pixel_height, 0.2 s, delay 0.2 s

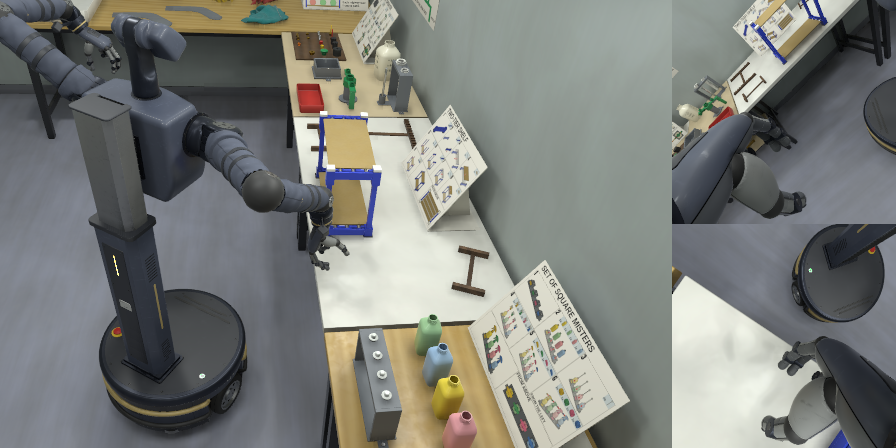R 85 1144 1229, 68 73 6, -73 69 -6, 60, tips 15 9 124, 24 84 125, 7 84 125, -10 40 66, -21 39 59. L -751 883 1862, 0 100 0, -100 0 4, 60, tips 15 -9 125, 24 -84 126, 6 -84 126, -10 -40 66, -21 -39 60. Base. Camera 1222, 5 63 77, 100 -8 0

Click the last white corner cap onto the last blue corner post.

done
